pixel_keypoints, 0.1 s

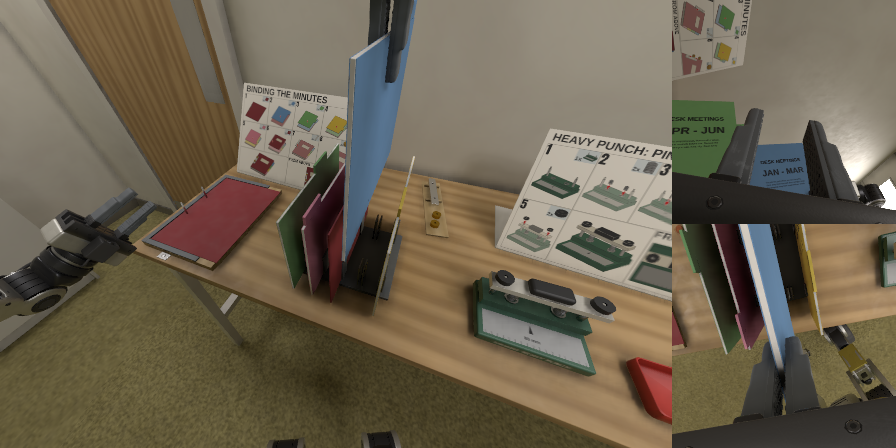R 50 -162 243, 4 60 80, 94 24 -24, 5. L -376 -42 452, 61 -74 28, -17 -47 -87, 33. Base. Camera 493, 0 -71 -71

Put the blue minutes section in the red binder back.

R537057410499215467519222486 L265555503293461471320478458 B500500500
